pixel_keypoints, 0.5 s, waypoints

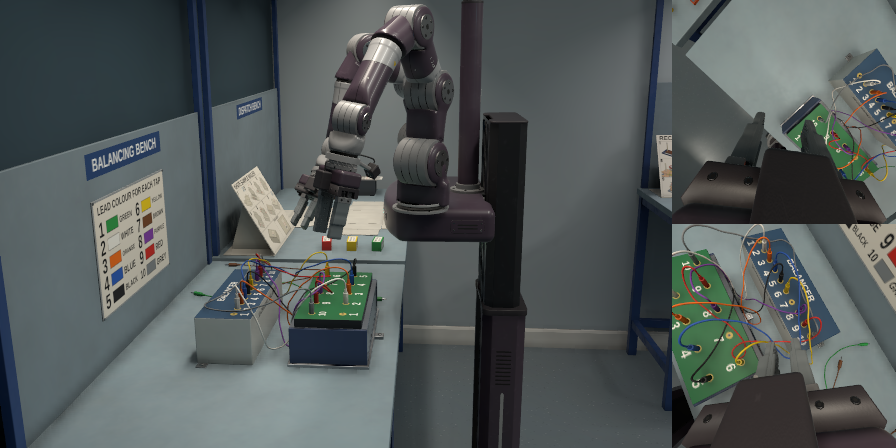R -94 -5 1878, -42 87 -26, -88 -33 34, 19. L -17 11 1436, -21 97 12, -49 -21 85, 50. Base. Camera 696, -2 -97 -24

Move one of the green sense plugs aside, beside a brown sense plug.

R440437508431504529417494533 L503419500 B500500500
